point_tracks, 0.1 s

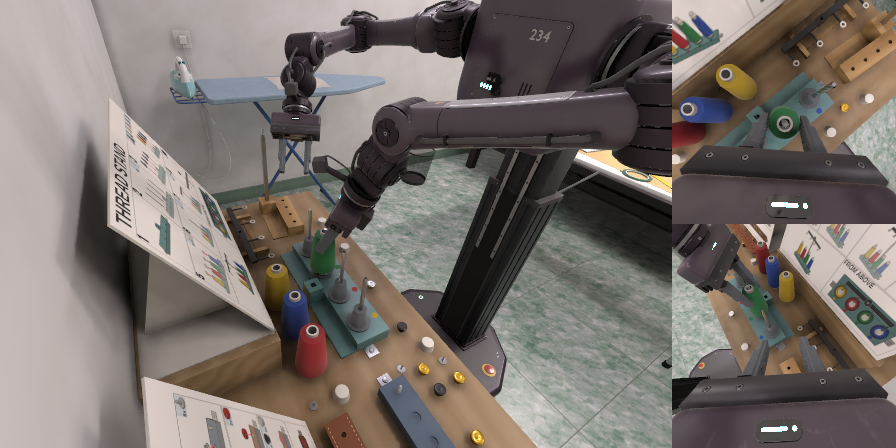R -95 -128 733, -4 100 -9, -100 -4 -6, 43. L -21 31 656, -47 64 61, 27 -56 79, 43. Base. Camera 539, 7 -80 -60
0: (295.8, 116.3, 0.744)
1: (307.1, 167.8, 0.735)
2: (279.2, 166.3, 0.732)
10: (354.4, 197.8, 0.582)
11: (329.1, 229.1, 0.681)
12: (319.8, 247.6, 0.631)
base: (0.000, 0.000, 0.000)

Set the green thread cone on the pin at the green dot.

0: (295.9, 116.4, 0.744)
1: (307.2, 167.9, 0.735)
2: (279.3, 166.4, 0.732)
10: (354.0, 200.9, 0.585)
11: (328.4, 232.4, 0.682)
12: (320.0, 249.3, 0.636)
